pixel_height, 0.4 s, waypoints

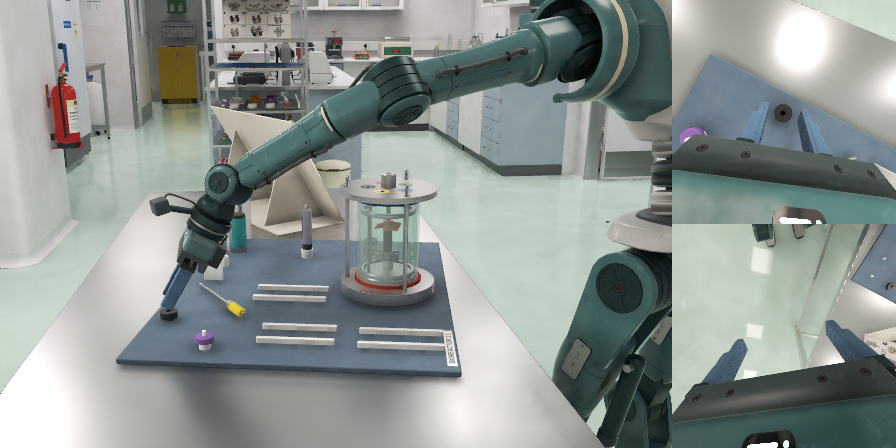R 463 96 1620, 0 100 0, -86 0 -51, 110. L -272 421 1065, -49 87 -9, -17 1 99, 42. Base. Camera 474, 0 27 96, 100 0 0

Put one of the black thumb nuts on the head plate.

L168308029501500500500 B500500500
